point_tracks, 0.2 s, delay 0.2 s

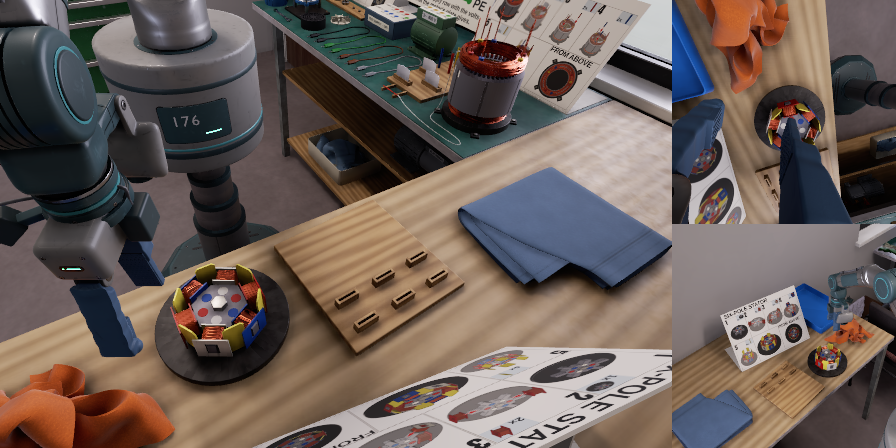R -217 66 459, -3 62 79, -2 -79 62, 70. Camera 1358, 3 -70 -71
0: (98.7, 213.9, 0.365)
1: (133.0, 317.5, 0.431)
2: (154.8, 248.2, 0.487)

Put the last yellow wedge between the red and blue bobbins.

done
